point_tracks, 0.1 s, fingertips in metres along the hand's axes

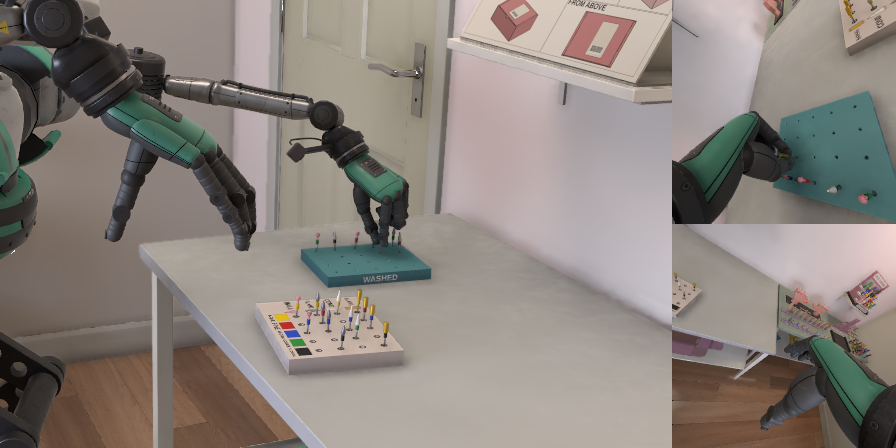R -147 6 1044, -4 95 30, 100 2 8, 96, tips 15 -12 123, 21 106 124, 4 106 125, -13 107 122, -28 104 102. L 76 24 1857, 12 91 39, -75 -18 64, 0, tips 15 -35 124, 17 -52 126, 7 -44 72, -10 -40 65, -21 -39 59. Camera 614, 4 -95 -30
0: (177.4, 102.6, 1.009)
1: (114.4, 228.2, 1.040)
2: (239.7, 230.7, 1.049)
3 thumb: (0.015, -0.012, 0.123)
4 index: (0.021, 0.106, 0.124)
5 middle: (0.004, 0.106, 0.125)
6 ring: (-0.013, 0.107, 0.122)
7 little: (-0.028, 0.104, 0.102)
10: (373.5, 169.8, 1.810)
11: (376.4, 236.2, 1.863)
12: (385.7, 238.4, 1.850)
13 thumb: (0.015, -0.035, 0.124)
14 index: (0.017, -0.052, 0.126)
15 middle: (0.007, -0.044, 0.072)
16 ring: (-0.010, -0.040, 0.065)
17 little: (-0.021, -0.039, 0.059)

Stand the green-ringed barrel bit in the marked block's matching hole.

0: (177.1, 102.5, 1.009)
1: (114.2, 228.2, 1.040)
2: (239.5, 230.7, 1.049)
10: (373.5, 156.8, 1.800)
11: (376.9, 223.9, 1.853)
12: (386.3, 226.0, 1.840)
13 thumb: (0.015, -0.039, 0.124)
14 index: (0.016, -0.054, 0.125)
17 little: (-0.021, -0.039, 0.058)
